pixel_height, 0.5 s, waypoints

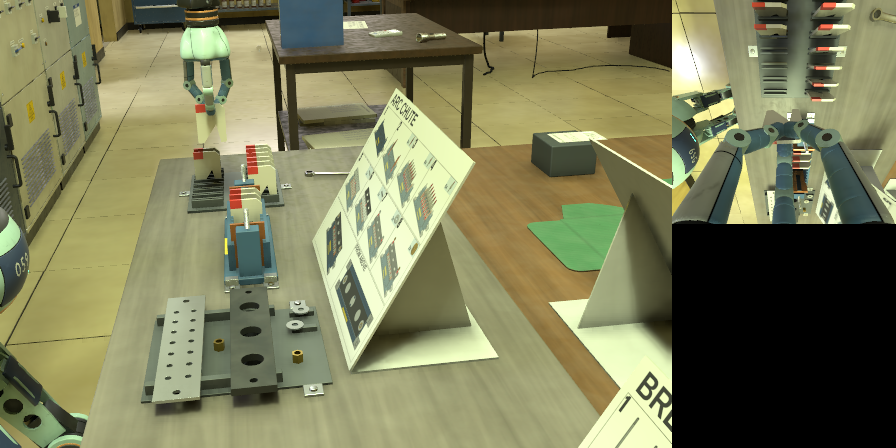R -247 326 1430, 0 100 1, 93 0 -38, 0, tips 0 -6 145, 6 3 145, -10 6 146. Base. Camera 530, -1 37 93, 100 3 0

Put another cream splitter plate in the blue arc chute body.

R233128205499500500512t500516490i479488484m524486482 B500500500
